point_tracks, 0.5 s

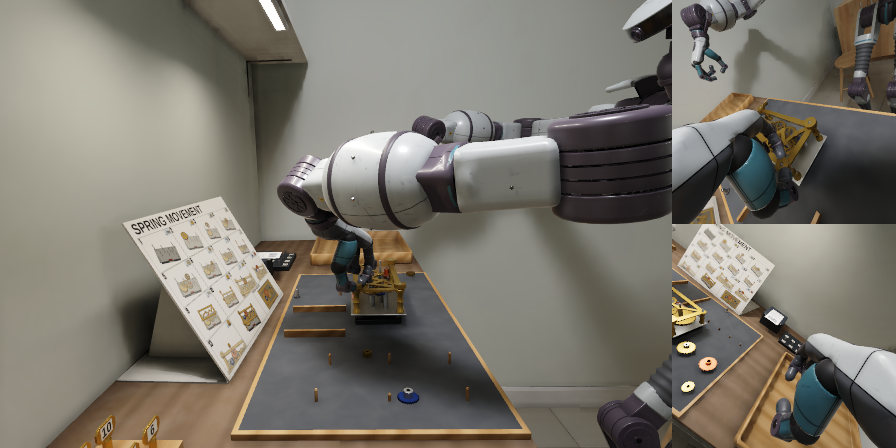R 190 -76 1323, 3 99 16, -100 4 -6, 18, tips 24 31 133, 26 85 135, 9 54 93. L 37 134 842, 3 98 17, -54 16 -83, 7, tips 28 -39 132, 30 -77 135, 9 -56 78. Base. Camera 357, -3 -99 -16
0: (393.6, 162.2, 1.303)
1: (399.6, 199.4, 1.324)
2: (388.0, 199.9, 1.321)
3: (0.024, 0.031, 0.133)
4: (0.026, 0.085, 0.135)
5: (0.009, 0.054, 0.093)
10: (351.3, 231.0, 0.821)
11: (349.5, 290.0, 0.831)
12: (356.0, 286.2, 0.853)
13: (0.028, -0.039, 0.132)
14: (0.030, -0.077, 0.135)
15: (0.009, -0.056, 0.078)
base: (0.000, 0.000, 0.000)

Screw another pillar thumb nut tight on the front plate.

0: (393.5, 162.1, 1.303)
1: (399.6, 199.4, 1.324)
2: (387.9, 199.8, 1.321)
4: (0.025, 0.086, 0.135)
5: (0.009, 0.054, 0.092)
10: (351.6, 231.3, 0.821)
11: (350.1, 289.9, 0.833)
12: (355.6, 287.3, 0.849)
13: (0.028, -0.057, 0.125)
14: (0.030, -0.057, 0.123)
base: (0.000, 0.000, 0.001)
